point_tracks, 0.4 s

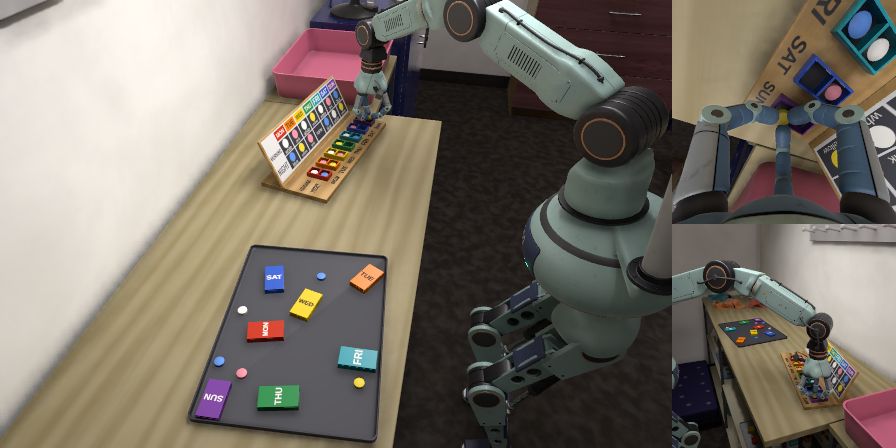R 98 -319 1480, -1 77 64, -95 -20 22, 12, tips 0 -15 132, 12 6 132, -13 6 132. Base. Camera 741, 0 -77 -64
0: (369.8, 78.6, 1.404)
1: (372.9, 117.6, 1.477)
2: (362.6, 116.0, 1.484)
3: (0.000, -0.015, 0.132)
4: (0.012, 0.006, 0.132)
5: (-0.013, 0.006, 0.132)
base: (0.000, 0.000, 0.000)

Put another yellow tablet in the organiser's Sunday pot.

0: (369.7, 80.4, 1.406)
1: (371.7, 119.1, 1.481)
2: (362.7, 117.6, 1.487)
3: (0.000, -0.014, 0.131)
4: (0.010, 0.005, 0.131)
5: (-0.011, 0.005, 0.131)
